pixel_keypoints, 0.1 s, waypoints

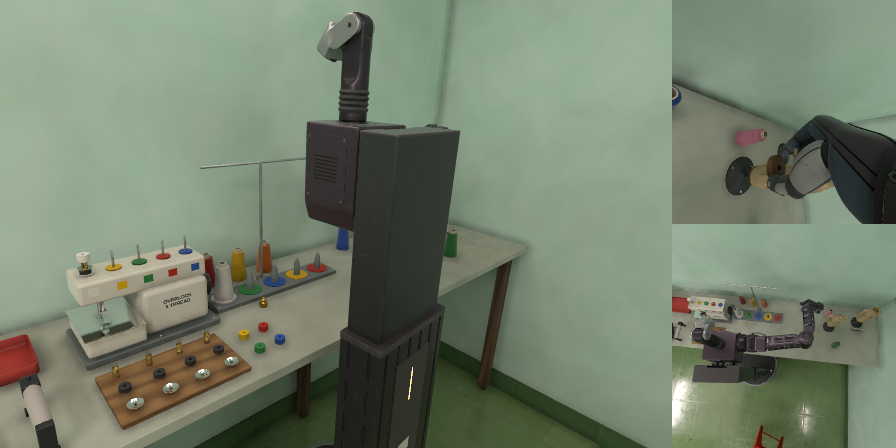R 181 -131 1646, 34 88 32, -6 -32 95, 14, tips 11 20 105, 12 56 106, 6 37 57, -9 35 51, -18 34 46. Base. Camera 625, 5 -95 -30

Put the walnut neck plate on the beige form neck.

R546394515555437519555435511t500507498i501493498m500500500r500500499l501500499 B500500500
